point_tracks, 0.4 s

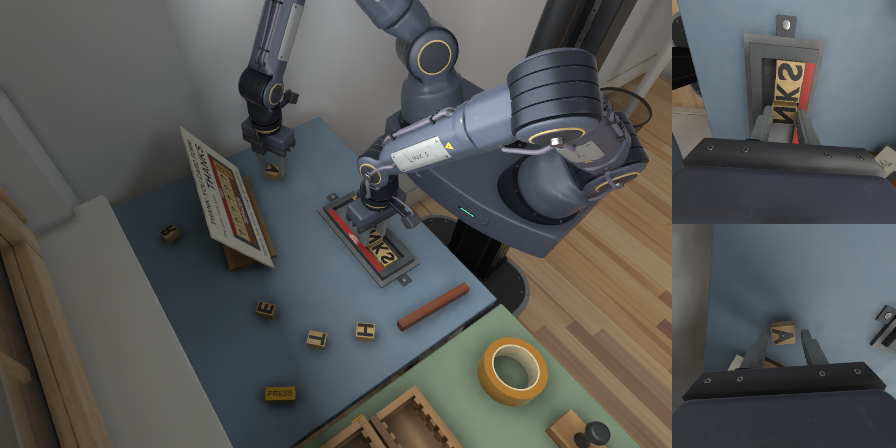R -149 -139 1101, -1 59 81, 86 41 -29, 48. L 77 23 978, -1 59 81, -83 45 -34, 33. Base. Camera 849, 1 -59 -81
0: (266.2, 125.8, 1.004)
1: (260.2, 158.9, 1.111)
2: (283.9, 169.6, 1.091)
10: (376.4, 198.1, 0.881)
11: (361.6, 240.0, 0.970)
12: (381.7, 228.4, 0.987)
base: (0.000, 0.000, 0.000)

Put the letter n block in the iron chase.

0: (266.4, 128.9, 1.012)
1: (260.4, 161.5, 1.119)
2: (284.0, 172.2, 1.099)
10: (376.1, 201.8, 0.886)
11: (367.6, 239.6, 0.979)
12: (375.2, 235.2, 0.986)
